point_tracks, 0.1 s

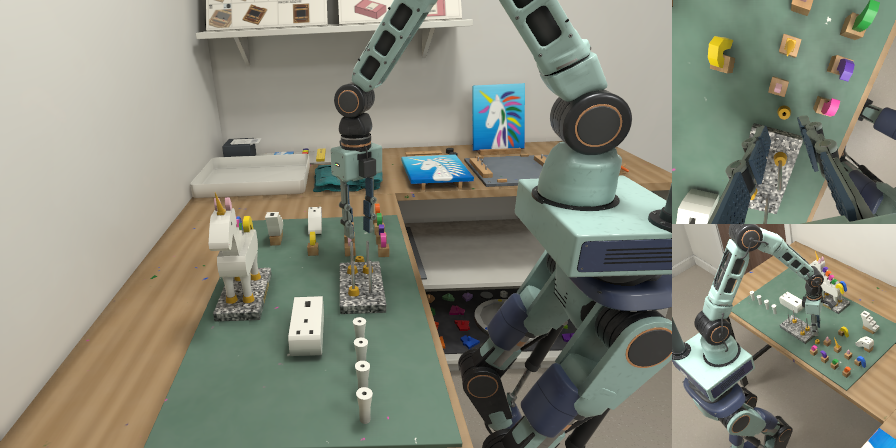R 51 3 1041, 5 91 42, 85 -25 45, 39. Base. Camera 547, -4 -91 -42
0: (356.1, 173.8, 0.991)
1: (346.6, 227.8, 1.028)
2: (368.4, 221.1, 1.055)
base: (0.000, 0.000, 0.000)

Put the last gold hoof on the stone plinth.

0: (356.8, 186.8, 1.005)
1: (346.9, 239.4, 1.042)
2: (368.7, 232.9, 1.068)
